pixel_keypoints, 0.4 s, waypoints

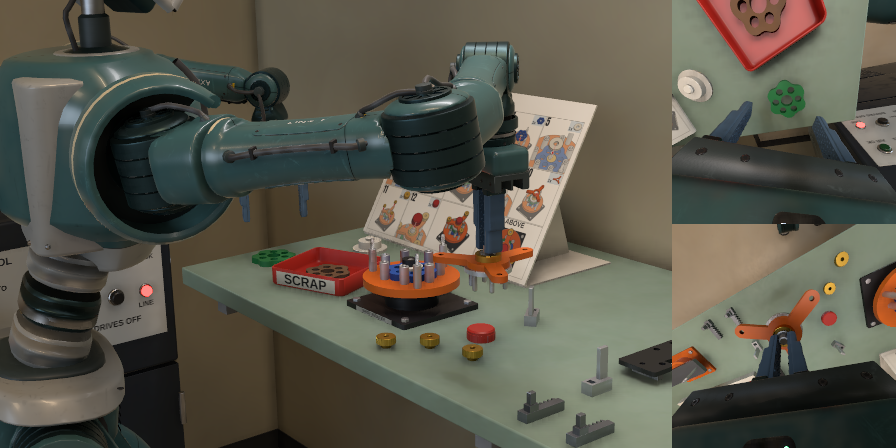R 185 20 1355, 4 96 27, -37 -23 90, 11. L -102 -21 1880, 5 97 26, -98 9 -17, 85. Base. Camera 554, -4 -96 -26

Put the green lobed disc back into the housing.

R650377500655525503647519496 L432438514407544516467536513 B500500500
